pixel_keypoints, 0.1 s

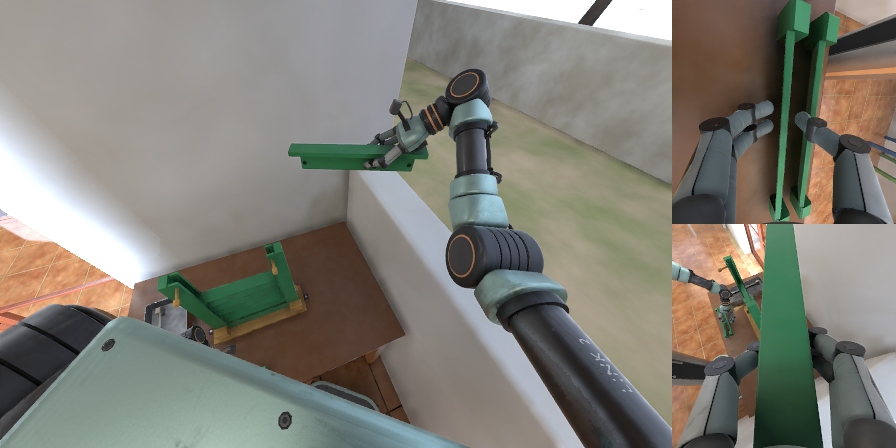R 84 -162 568, -75 37 55, 8 -77 63, 14, tips 0 -15 145, 12 16 146, -12 16 146. L -364 545 789, 35 81 48, 34 37 -87, 24, tips 0 21 145, 12 -20 147, -12 -20 147. Base. Head 17 50. Camera 980, 0 -64 -77

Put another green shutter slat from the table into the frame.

R576361499532406507532400491t500520490i500483493m500485494 L377707506397744500398721511t500501500i500500500m500500500 B500500500
